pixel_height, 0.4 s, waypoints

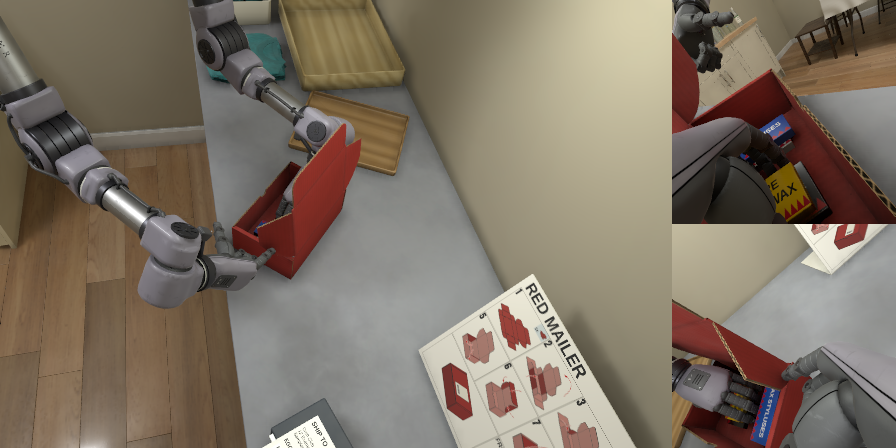R -79 844 560, 2 41 91, 87 45 -22, 73, tips 15 -12 123, 26 106 124, 5 44 74, -11 40 66, -27 37 60. L 15 969 741, -9 100 3, 48 1 88, 67, tips 18 -5 124, 24 -85 126, 5 -88 124, -14 -88 122, -37 -88 109. Base. Camera 986, 10 80 59, 99 -12 0

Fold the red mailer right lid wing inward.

R247224137507507488499t500500500i500499500m500500500r500500500l500500500 L289212006499500500497t497497500i500500500m500501501r500500500l500500500 B500500500
